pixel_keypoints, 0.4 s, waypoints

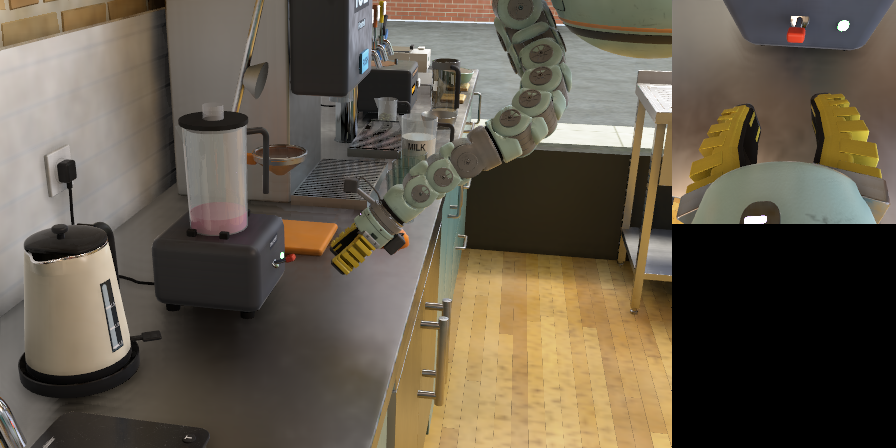R 8 59 1466, -74 65 20, -5 -35 94, 46. Camera 663, 0 -94 -35

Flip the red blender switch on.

R558480498509560494507532504
